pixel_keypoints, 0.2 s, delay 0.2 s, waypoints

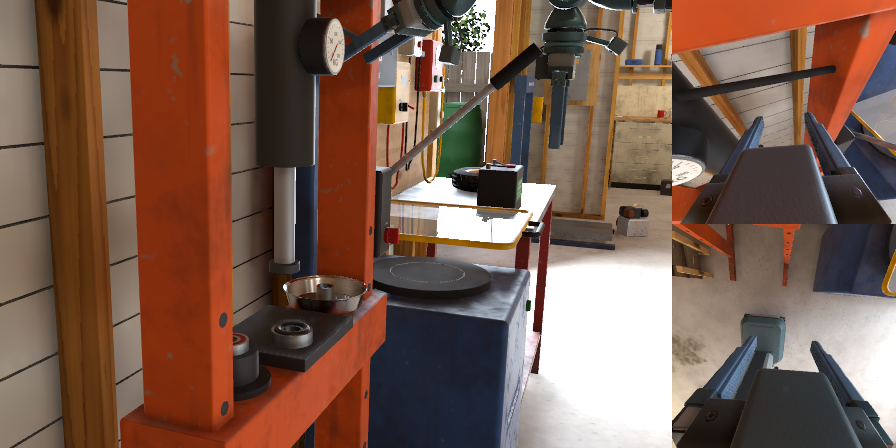R 367 -141 1148, -2 98 20, 36 -18 91, 80. L 36 -271 1108, -71 32 63, 62 -14 77, 60. Camera 1282, 2 -98 -20

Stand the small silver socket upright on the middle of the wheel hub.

R722274502714387502719380502 L578201502536260501506256502
